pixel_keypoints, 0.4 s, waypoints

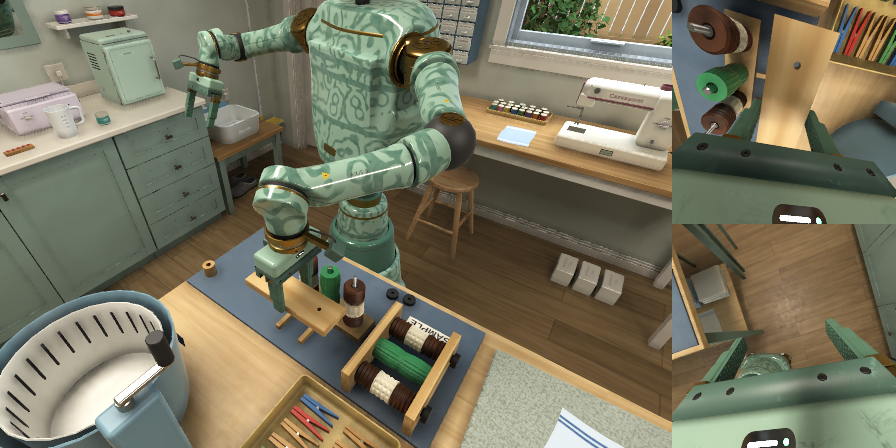R -410 -317 1100, -30 90 30, -73 -42 53, 110. L -77 123 659, -1 79 61, -61 48 -63, 60. Base. Camera 650, 0 -79 -62

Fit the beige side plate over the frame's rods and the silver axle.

R371280500 L456506437447606449475572441 B500500500
